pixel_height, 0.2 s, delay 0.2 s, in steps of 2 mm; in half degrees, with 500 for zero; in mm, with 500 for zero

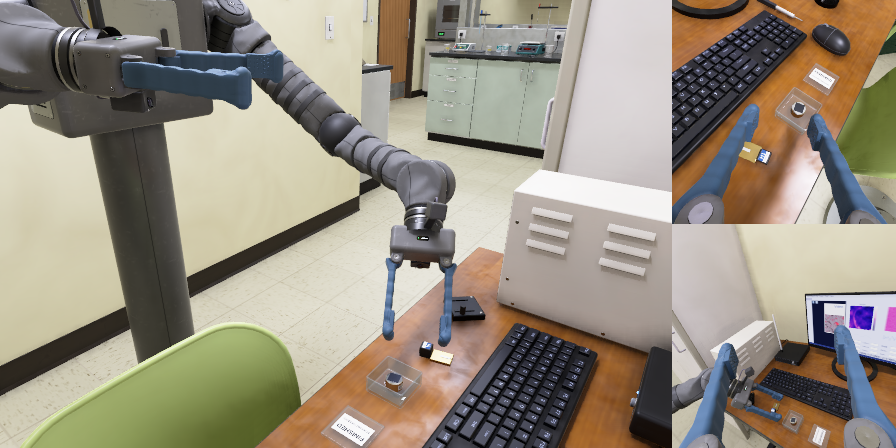R -78 55 491, 99 7 -10, -10 4 -99, 124. L 118 425 571, -14 66 -74, -98 0 18, 64. Camera 1232, 0 40 91, 100 0 0

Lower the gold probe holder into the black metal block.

L429319401499527500509
